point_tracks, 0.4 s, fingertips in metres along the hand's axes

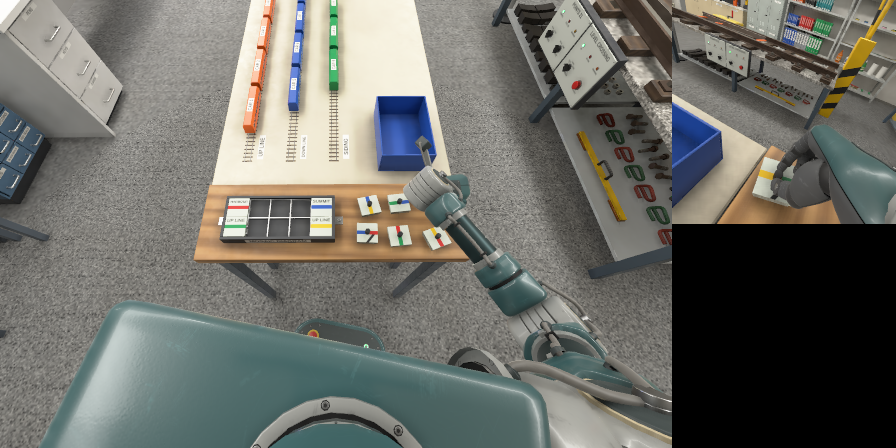R 289 -94 746, 2 4 100, 99 -16 -1, 2, tips 15 34 125, 16 59 126, 6 43 75, -10 40 66, -21 39 59. Base. Head 11 66. Camera 676, 0 -41 -91
0: (458.9, 180.0, 0.626)
1: (435.9, 189.4, 0.746)
2: (443.8, 188.1, 0.746)
3 thumb: (0.015, 0.034, 0.125)
4 index: (0.016, 0.059, 0.126)
5 middle: (0.006, 0.043, 0.075)
6 ring: (-0.010, 0.040, 0.066)
7 little: (-0.021, 0.039, 0.059)
base: (0.000, 0.000, 0.000)
head: (0.189, 1.151)

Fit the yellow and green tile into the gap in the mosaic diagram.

0: (460.4, 177.6, 0.618)
1: (437.2, 187.5, 0.738)
2: (444.5, 186.3, 0.738)
3 thumb: (0.015, 0.037, 0.124)
4 index: (0.016, 0.055, 0.124)
5 middle: (0.006, 0.043, 0.072)
6 ring: (-0.010, 0.041, 0.064)
7 little: (-0.021, 0.039, 0.058)
